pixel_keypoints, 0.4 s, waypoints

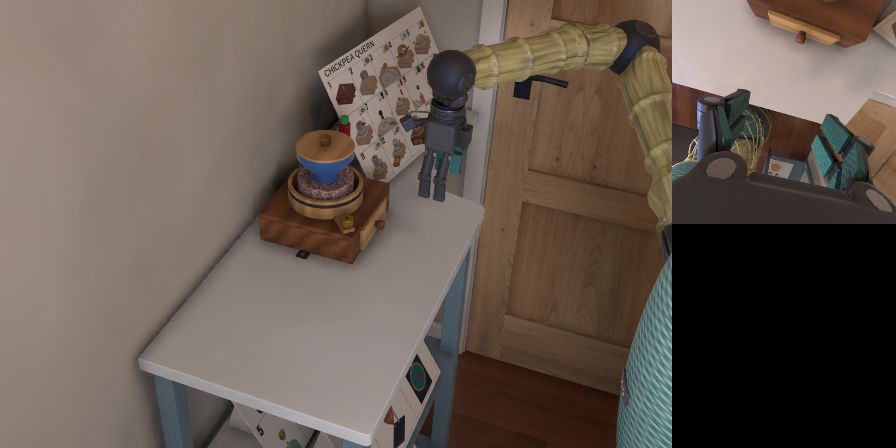R 202 -84 1740, -2 80 60, 40 -55 74, 90. Camera 1158, 0 -80 -60

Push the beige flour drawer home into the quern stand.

R614323481599428480618383483
